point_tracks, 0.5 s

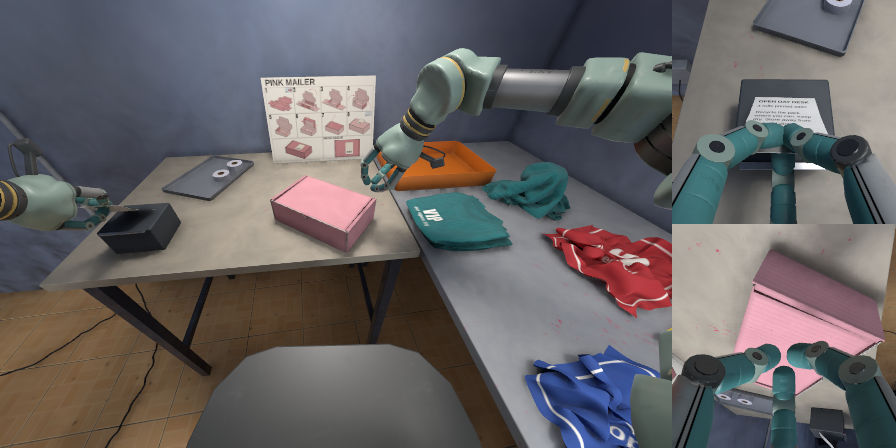R 90 -101 540, -37 51 78, -61 50 -61, 8, tips 0 -12 146, 10 5 147, -10 6 147. L -504 -39 482, -9 -3 100, 82 -57 6, 0, tips 0 5 147, 6 -3 145, -7 -5 144. Base. Camera 1291, 0 -74 -67
0: (402.1, 141.8, 0.447)
1: (375.1, 178.8, 0.549)
2: (369.3, 183.3, 0.532)
3: (0.000, -0.012, 0.146)
4: (0.010, 0.005, 0.147)
5: (-0.010, 0.006, 0.147)
10: (30.4, 201.0, 0.363)
11: (104.9, 202.3, 0.483)
12: (96.7, 207.6, 0.481)
13: (0.000, 0.005, 0.147)
14: (0.006, -0.003, 0.145)
15: (-0.007, -0.005, 0.144)
base: (0.000, 0.000, 0.000)

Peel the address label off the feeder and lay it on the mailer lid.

0: (402.3, 141.8, 0.447)
1: (375.2, 178.8, 0.549)
2: (369.2, 183.4, 0.531)
4: (0.011, 0.006, 0.147)
5: (-0.011, 0.007, 0.147)
10: (26.6, 171.5, 0.333)
11: (109.6, 181.7, 0.453)
12: (100.9, 186.9, 0.453)
13: (0.000, -0.007, 0.140)
14: (-0.006, 0.004, 0.137)
15: (0.003, 0.002, 0.138)
